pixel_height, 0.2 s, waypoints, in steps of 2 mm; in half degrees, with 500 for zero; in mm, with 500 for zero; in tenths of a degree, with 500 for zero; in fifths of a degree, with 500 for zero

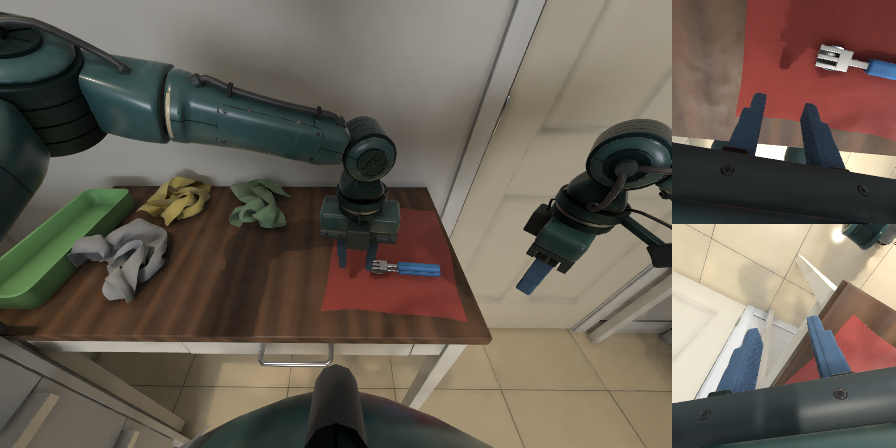R 313 342 257, 0 100 -1, -76 0 -65, 43. L 35 354 298, 0 100 1, 99 0 -12, 34. Base. Head 0 42. Camera 1277, 0 67 74, 100 0 0

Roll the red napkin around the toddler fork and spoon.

R525276467500492500500 L351261461499517500500 B500500500
